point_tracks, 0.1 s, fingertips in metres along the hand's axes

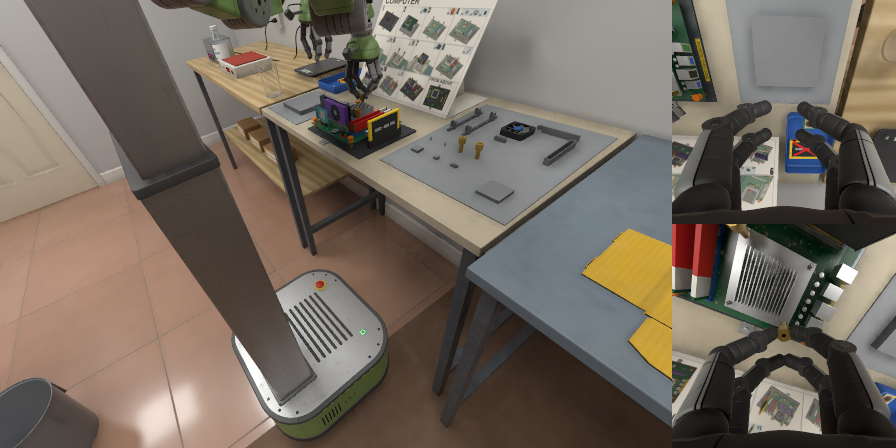R 86 -398 910, 12 74 66, -85 -27 46, 10, tips 18 -13 145, 18 13 146, -18 5 143, -18 -6 143. L -59 -560 994, 13 74 67, -56 -50 66, 28, tips 18 22 146, 18 -22 147, -18 -23 147, -18 22 146. Base. Camera 1193, -13 -74 -66
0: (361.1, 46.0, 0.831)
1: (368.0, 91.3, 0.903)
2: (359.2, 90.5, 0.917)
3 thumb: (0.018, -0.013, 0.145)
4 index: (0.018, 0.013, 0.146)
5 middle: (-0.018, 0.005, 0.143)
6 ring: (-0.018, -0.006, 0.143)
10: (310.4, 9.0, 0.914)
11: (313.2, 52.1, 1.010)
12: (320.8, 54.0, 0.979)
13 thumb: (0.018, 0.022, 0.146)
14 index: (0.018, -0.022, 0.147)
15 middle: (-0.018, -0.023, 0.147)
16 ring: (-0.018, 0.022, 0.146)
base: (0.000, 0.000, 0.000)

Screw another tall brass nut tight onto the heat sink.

0: (361.3, 45.9, 0.831)
1: (366.8, 91.0, 0.906)
2: (360.8, 90.5, 0.915)
3 thumb: (0.019, -0.004, 0.142)
4 index: (0.016, -0.002, 0.140)
5 middle: (-0.018, -0.004, 0.139)
6 ring: (-0.018, 0.003, 0.139)
10: (310.5, 9.1, 0.915)
11: (313.4, 52.1, 1.011)
12: (320.9, 54.0, 0.979)
14 index: (0.018, -0.021, 0.147)
16 ring: (-0.018, 0.023, 0.146)
